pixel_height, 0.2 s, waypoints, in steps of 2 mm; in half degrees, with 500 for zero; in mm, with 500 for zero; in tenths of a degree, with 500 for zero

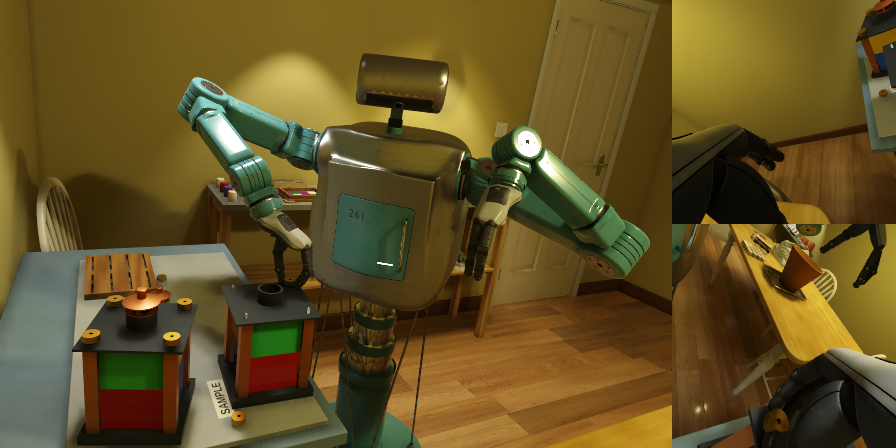R -49 404 907, -1 100 0, 89 1 -45, 17, tips 12 31 124, 24 63 125, 7 64 125. L 288 284 801, 0 100 0, 42 0 91, 96, tips 15 12 123, 21 -106 124, 4 -106 125. Base. Camera 1384, 3 29 96, 99 -11 0

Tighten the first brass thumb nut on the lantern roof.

R289278490500523500485t505510497i499496499m500496499 L477260550 B500500500
